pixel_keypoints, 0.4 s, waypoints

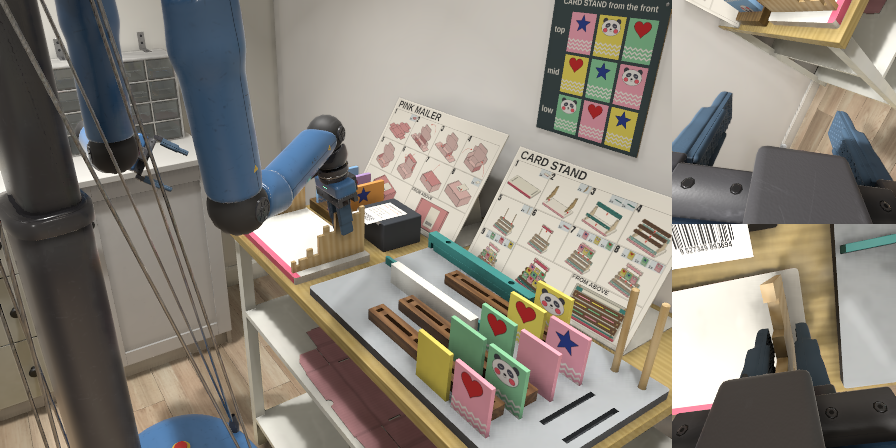R 15 3 1276, 16 84 52, 52 37 -77, 23. L -423 -142 1508, 86 39 31, -37 92 -13, 94. Base. Camera 666, -1 -90 -44

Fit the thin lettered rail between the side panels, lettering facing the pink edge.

R498372466 L296389500 B500500500
